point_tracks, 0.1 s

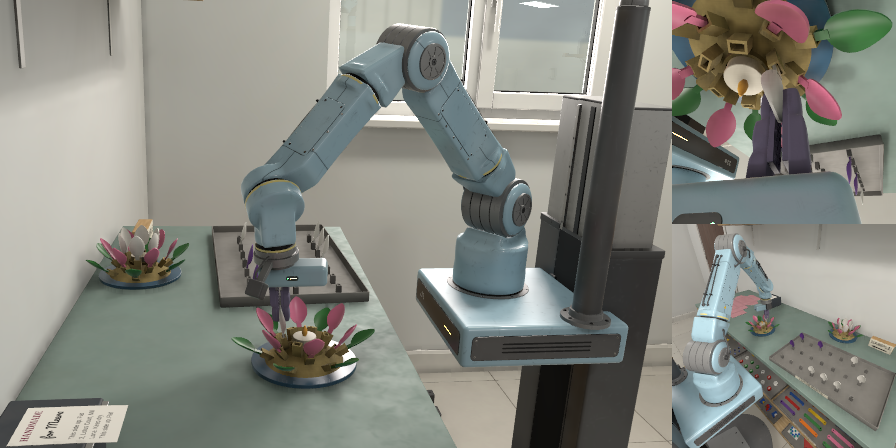R -89 142 1050, 3 94 34, -100 2 3, 3. Base. Camera 508, 4 -96 -27
0: (274.5, 241.8, 1.009)
1: (286.3, 311.6, 1.050)
2: (272.1, 311.8, 1.051)
base: (0.000, 0.000, 0.000)

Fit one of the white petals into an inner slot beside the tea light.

0: (274.7, 242.4, 1.010)
1: (290.5, 312.0, 1.050)
2: (268.2, 312.4, 1.052)
